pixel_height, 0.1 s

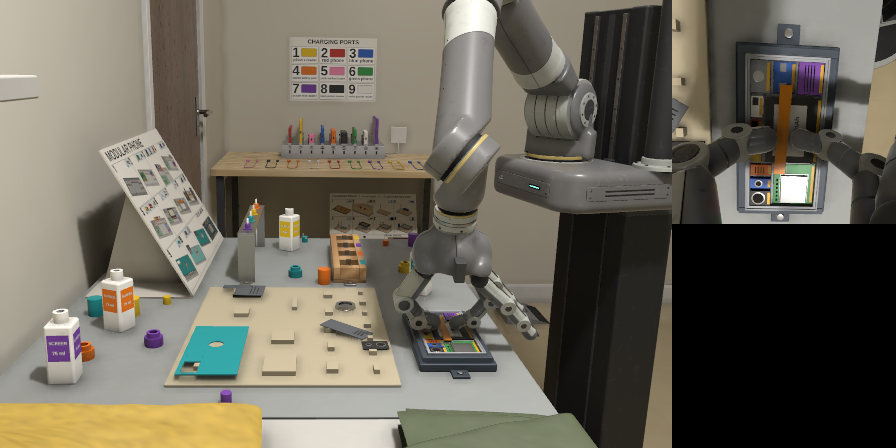R 171 381 966, 1 97 26, 100 -2 3, 12, tips 0 -19 158, 30 122 160, 0 17 160, -30 122 159. Camera 407, 0 23 97, 100 -2 0

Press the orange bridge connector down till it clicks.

R444323029500500500501t500500500i500503497m500500500r500502498
